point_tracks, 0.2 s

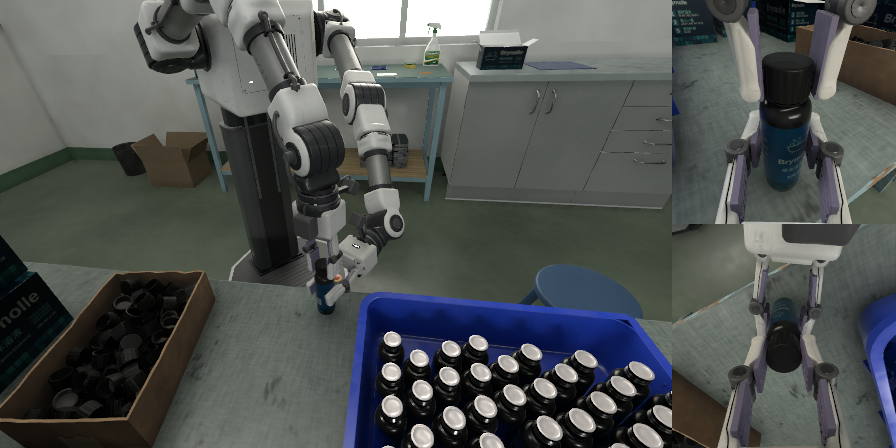R -23 75 555, 3 83 56, 84 28 -46, 29. L -25 127 584, -63 56 -53, -76 -34 55, 34. Camera 489, -4 -83 -56
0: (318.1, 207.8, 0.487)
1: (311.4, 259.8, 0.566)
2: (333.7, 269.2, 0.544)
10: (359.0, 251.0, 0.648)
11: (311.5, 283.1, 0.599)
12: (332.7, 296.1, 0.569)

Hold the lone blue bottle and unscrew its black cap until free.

0: (318.1, 207.0, 0.488)
1: (316.9, 263.7, 0.556)
2: (328.0, 263.8, 0.554)
10: (358.9, 250.8, 0.648)
11: (317.7, 287.0, 0.589)
12: (325.5, 291.8, 0.578)
